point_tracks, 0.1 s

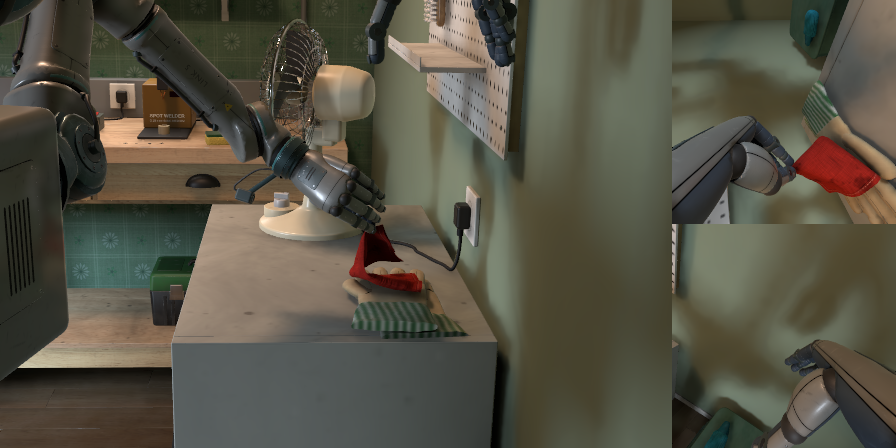R 95 -160 856, -2 96 27, 100 0 5, 93, tips 15 -10 122, 21 103 119, 4 105 123, -13 105 119, -28 101 98. L 49 -2 1376, 73 46 50, -40 -31 86, 0, tips 15 -43 123, 21 -55 121, 4 -47 123, -13 -48 119, -28 -50 106. Camera 501, 2 -96 -27
0: (444.1, -87.7, 0.823)
1: (376.6, 48.5, 0.853)
2: (498.5, 50.1, 0.858)
3: (0.015, -0.010, 0.122)
4: (0.021, 0.103, 0.119)
5: (0.004, 0.105, 0.123)
6: (-0.013, 0.105, 0.119)
7: (-0.028, 0.101, 0.098)
10: (307.6, 182.4, 1.316)
11: (364.8, 219.7, 1.385)
12: (370.6, 223.9, 1.368)
13: (0.015, -0.043, 0.123)
14: (0.021, -0.055, 0.121)
15: (0.004, -0.047, 0.123)
16: (-0.013, -0.048, 0.119)
17: (-0.028, -0.050, 0.106)

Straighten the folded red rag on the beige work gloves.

10: (311.9, 184.3, 1.314)
11: (368.5, 222.3, 1.383)
12: (374.2, 226.7, 1.365)
13: (0.017, -0.061, 0.115)
14: (0.020, -0.046, 0.118)
15: (0.005, -0.043, 0.121)
16: (-0.013, -0.049, 0.119)
17: (-0.027, -0.050, 0.106)
